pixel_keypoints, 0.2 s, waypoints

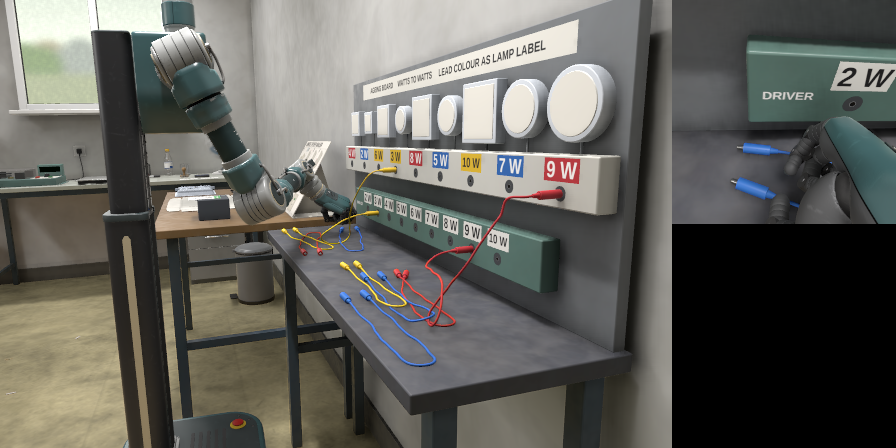R 12 -3 1548, 8 77 63, 99 -1 -13, 10, tips 18 30 106, 17 65 108, 6 44 74, -10 40 66, -21 40 60. Base. Camera 1085, -3 -98 -18

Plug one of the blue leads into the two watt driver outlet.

R501460512498505512510505511t501500500i500500500m500500499r500500500l499500501 B500500500
